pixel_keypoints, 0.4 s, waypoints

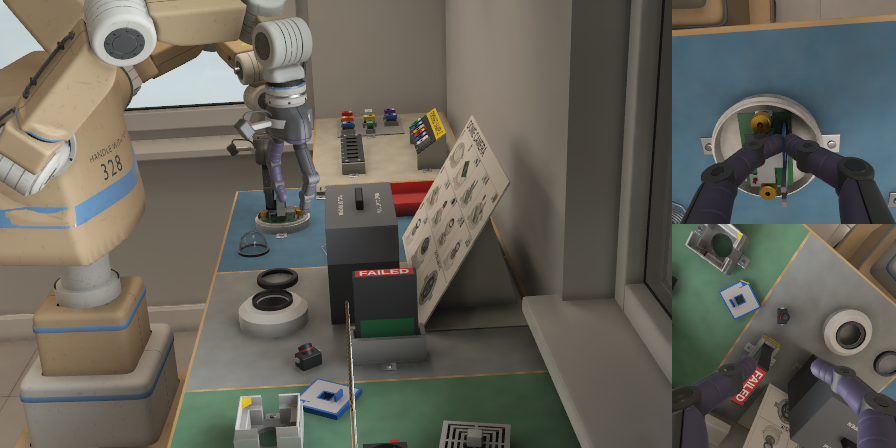R -65 -40 1416, 5 93 36, -56 -27 78, 47, tips 0 -32 146, 0 31 147. L -150 -53 2119, 6 95 32, 1 -32 95, 0, tips 0 6 144, 0 -6 146. Base. Camera 1526, -6 -93 -36

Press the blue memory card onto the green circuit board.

R450345500468468498444450501i500500500 L429388501t500473482i500540469 B500500500
